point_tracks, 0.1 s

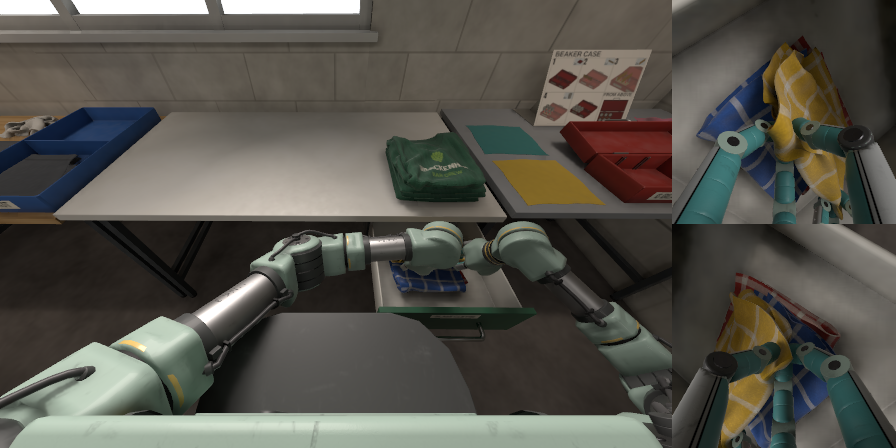R 376 115 673, 1 31 95, 1 95 -31, 2, tips 0 -13 147, 7 3 147, -7 3 148. L 231 114 674, 10 31 95, -2 -95 31, 6, tips 0 15 145, 5 -3 146, -10 -5 146. Base. Head 0 49. Camera 1341, 0 -66 -75
0: (485.2, 254.4, 0.559)
1: (459.3, 257.6, 0.677)
2: (460.6, 265.1, 0.670)
3: (0.000, -0.013, 0.147)
4: (0.007, 0.003, 0.147)
5: (-0.007, 0.003, 0.148)
10: (422.4, 254.0, 0.560)
11: (411.1, 256.7, 0.678)
12: (412.1, 265.3, 0.670)
13: (0.000, 0.015, 0.145)
14: (0.005, -0.003, 0.146)
15: (-0.010, -0.005, 0.146)
base: (0.000, 0.000, 0.000)
head: (0.000, 0.849)

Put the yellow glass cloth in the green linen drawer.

0: (485.3, 256.9, 0.560)
1: (458.6, 256.7, 0.682)
2: (462.4, 275.0, 0.662)
3: (0.000, 0.015, 0.130)
4: (-0.026, -0.015, 0.119)
5: (0.027, -0.016, 0.118)
10: (422.3, 256.6, 0.561)
11: (411.0, 258.6, 0.680)
12: (412.9, 272.8, 0.664)
13: (0.000, -0.007, 0.132)
14: (-0.024, 0.014, 0.120)
15: (0.020, 0.011, 0.121)
